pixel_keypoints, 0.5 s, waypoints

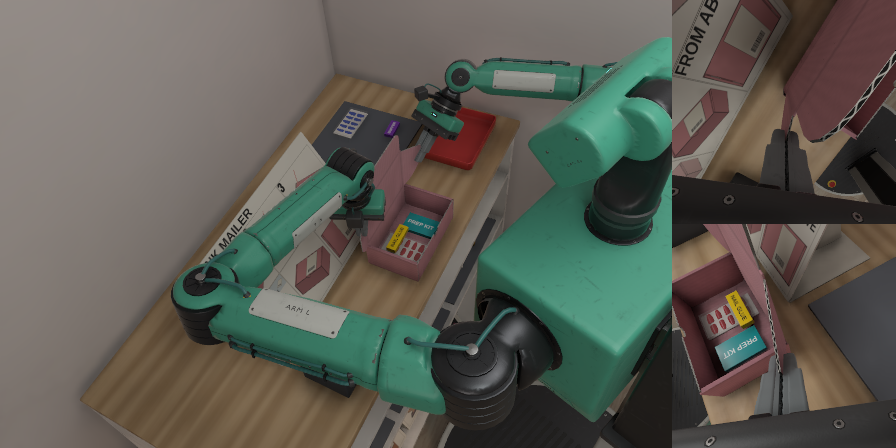R 195 -162 1485, -42 83 38, -63 -56 54, 1. L 55 12 1330, 14 53 84, 98 3 -19, 1. Base. Camera 1232, -14 -60 -79

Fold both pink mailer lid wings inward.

R618348479587408493584402491 L527459499534504501528508497 B500500500
